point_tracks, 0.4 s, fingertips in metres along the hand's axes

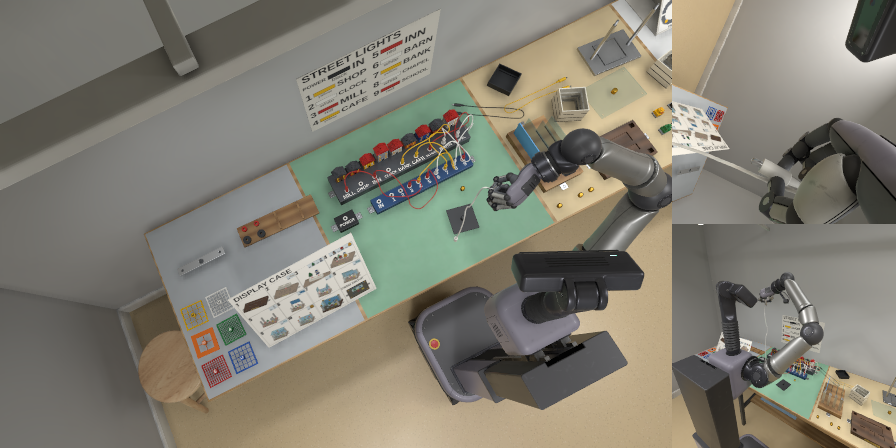R 328 -69 1050, -65 -8 76, -37 90 -22, 1, tips 15 28 90, 16 46 91, 5 38 53, -8 36 47. Base. Camera 1687, -9 -27 -96
0: (540.5, 193.0, 0.959)
1: (488.1, 186.8, 1.052)
2: (485.2, 195.3, 1.048)
3 thumb: (0.015, 0.028, 0.090)
4 index: (0.016, 0.046, 0.091)
5 middle: (0.005, 0.038, 0.053)
6 ring: (-0.008, 0.036, 0.047)
base: (0.000, 0.000, 0.000)

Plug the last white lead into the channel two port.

0: (518.6, 199.6, 1.034)
1: (476.5, 197.7, 1.138)
2: (473.9, 205.4, 1.134)
3 thumb: (0.017, 0.041, 0.084)
4 index: (0.018, 0.035, 0.084)
5 middle: (0.005, 0.038, 0.052)
6 ring: (-0.008, 0.036, 0.046)
